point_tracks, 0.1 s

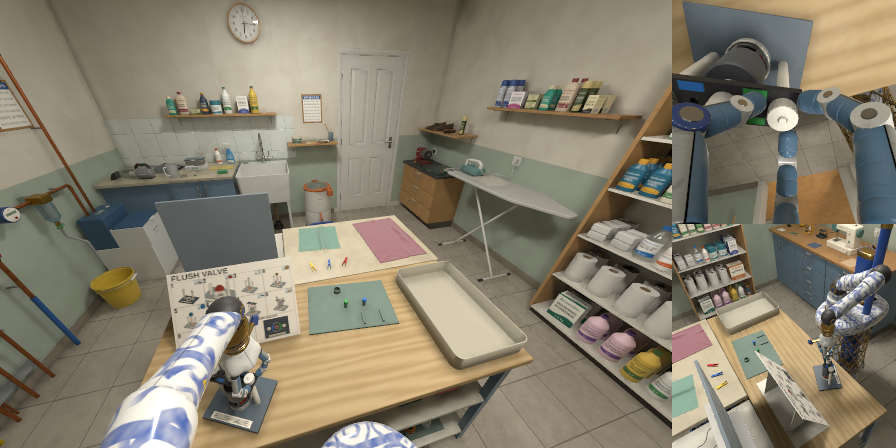R -230 406 593, 0 87 50, 83 28 -48, 33, tips 0 -25 146, 21 9 146, -19 15 146. Base. Camera 1624, 0 -86 -51
0: (238.4, 350.0, 0.533)
1: (241.9, 370.4, 0.606)
2: (254.8, 382.6, 0.581)
3: (0.000, -0.025, 0.146)
4: (0.021, 0.009, 0.146)
5: (-0.019, 0.015, 0.146)
base: (0.000, 0.000, 0.000)

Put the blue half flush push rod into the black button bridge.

0: (238.0, 349.4, 0.532)
1: (241.6, 369.8, 0.605)
2: (254.6, 382.1, 0.579)
4: (0.021, 0.012, 0.147)
5: (-0.020, 0.013, 0.147)
